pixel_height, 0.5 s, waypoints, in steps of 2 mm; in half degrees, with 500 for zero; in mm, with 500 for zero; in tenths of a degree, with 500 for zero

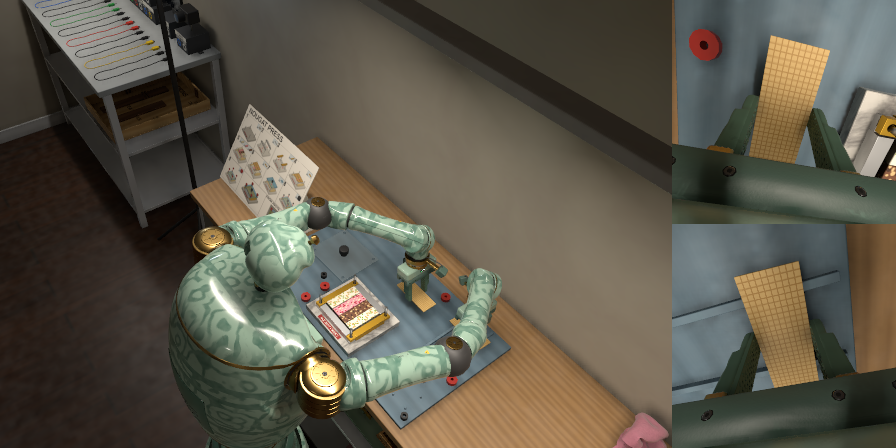R 424 1464 1017, 0 100 0, 83 0 56, 50. L 271 1420 1120, 9 99 -11, -81 1 -58, 49. Base. Camera 2354, 2 71 70, 100 -2 0

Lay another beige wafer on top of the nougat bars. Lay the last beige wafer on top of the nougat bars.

R469329445500500500498 L371287491501498501498 B500500500
